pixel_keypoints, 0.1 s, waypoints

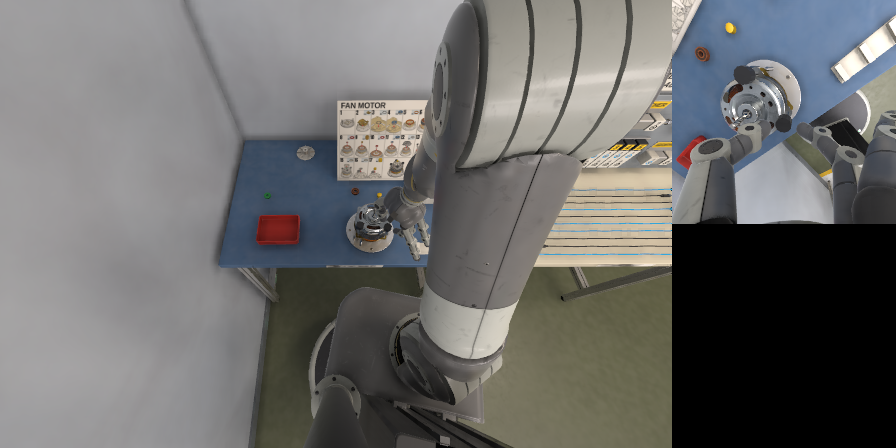R 170 -1 812, -10 38 92, 70 68 -21, 34, tips 0 -30 176, 30 123 159, 0 28 178, -30 124 157. Base. Camera 873, 0 -47 -88

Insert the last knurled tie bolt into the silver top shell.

R569469503548485502564505502t500500500i500502498m500501500r500500500 B500500500
